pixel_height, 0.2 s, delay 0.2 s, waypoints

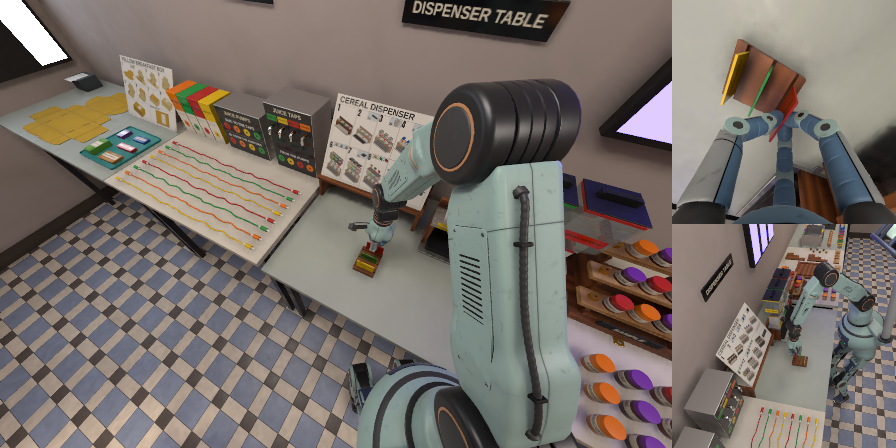R 141 687 404, 0 100 0, 46 0 89, 0, tips 0 -8 146, 5 4 146, -5 4 145. Base. Camera 720, 0 81 58, 100 0 0

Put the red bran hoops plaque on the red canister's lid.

R403237113500499500544t500531477i466479464m535478464 B500500500
